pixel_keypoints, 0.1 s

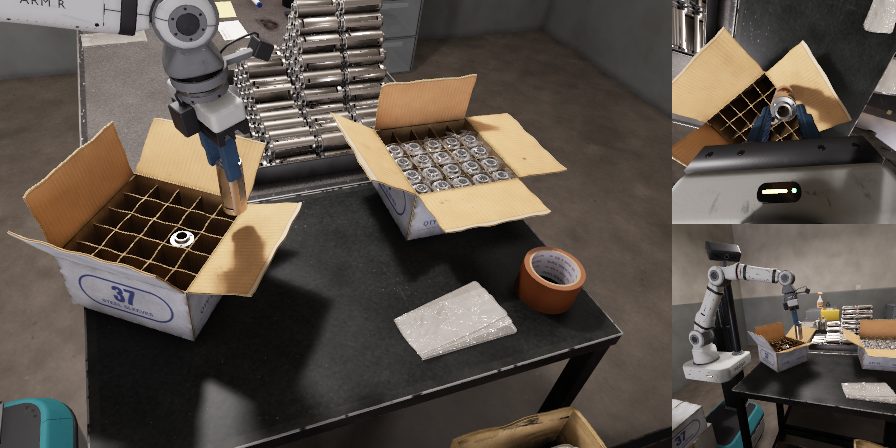R -156 -84 767, 5 68 73, 65 53 -54, 36. Camera 1498, 6 -74 -67

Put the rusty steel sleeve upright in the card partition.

R343308533354403523372426533
